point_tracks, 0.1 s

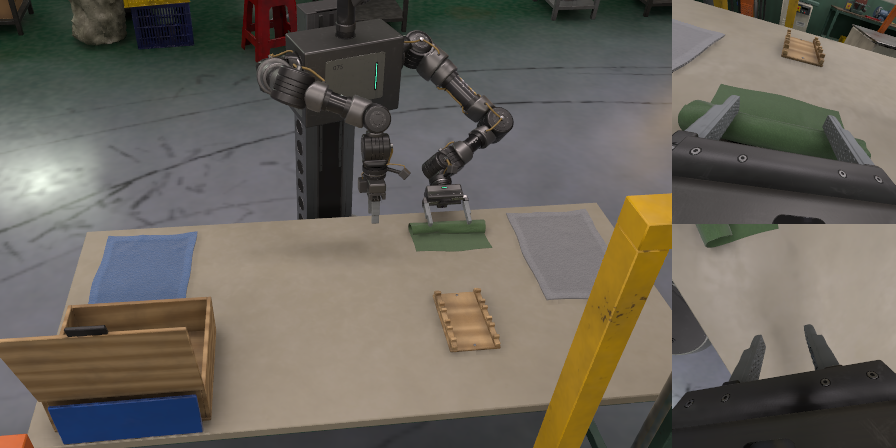R 108 -28 1853, 0 87 49, 11 48 -87, 51. L 344 -10 1953, 10 84 -54, -99 6 -10, 109. Base. Camera 1259, 1 -78 -63
0: (373.6, 175.2, 1.794)
1: (370.5, 207.5, 1.884)
2: (374.5, 219.1, 1.822)
10: (441.0, 187.8, 2.017)
11: (427.8, 220.9, 1.946)
12: (469.3, 218.5, 1.959)
base: (0.000, 0.000, 0.000)

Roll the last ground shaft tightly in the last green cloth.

0: (373.6, 175.2, 1.795)
1: (370.5, 207.5, 1.884)
2: (374.5, 219.1, 1.822)
10: (440.7, 188.6, 2.021)
11: (427.5, 221.8, 1.950)
12: (468.9, 219.3, 1.962)
base: (0.000, 0.000, 0.001)
